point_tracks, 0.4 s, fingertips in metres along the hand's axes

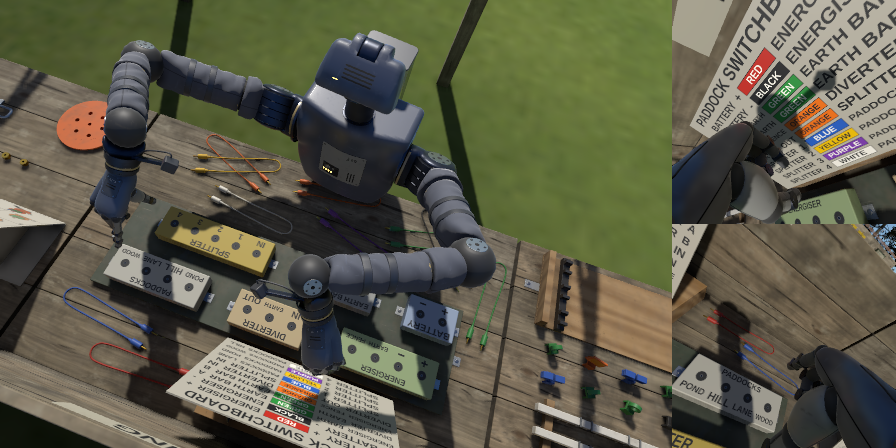R -437 -5 877, -9 43 90, -42 80 -42, 72, tips 15 -12 123, 15 106 124, 6 44 74, -10 40 66, -21 39 59. L -22 264 816, 23 41 88, 8 -91 40, 16, tips 15 -25 125, 15 -68 126, 6 -44 74, -10 -40 66, -21 -39 60. Base. Camera 1081, 9 -43 -90
0: (111.1, 193.5, 0.769)
1: (147.0, 204.2, 0.897)
2: (120.2, 238.0, 0.858)
3 thumb: (0.015, -0.012, 0.123)
4 index: (0.015, 0.106, 0.124)
5 middle: (0.006, 0.044, 0.074)
6 ring: (-0.010, 0.040, 0.066)
7 little: (-0.021, 0.039, 0.059)
10: (306.4, 344.9, 0.711)
11: (324.8, 344.4, 0.824)
12: (323.1, 362.7, 0.809)
13 thumb: (0.015, -0.025, 0.125)
14 index: (0.015, -0.068, 0.126)
15 middle: (0.006, -0.044, 0.074)
16 ring: (-0.010, -0.040, 0.066)
17 little: (-0.021, -0.039, 0.060)
base: (0.000, 0.000, 0.000)

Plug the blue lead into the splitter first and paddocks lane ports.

0: (111.1, 192.1, 0.769)
1: (147.0, 203.2, 0.897)
2: (119.9, 236.8, 0.858)
4 index: (0.016, 0.106, 0.124)
10: (305.7, 343.5, 0.710)
11: (324.2, 343.3, 0.823)
12: (322.5, 361.7, 0.809)
14 index: (0.015, -0.069, 0.126)
17 little: (-0.021, -0.039, 0.059)
base: (0.000, 0.000, -0.201)
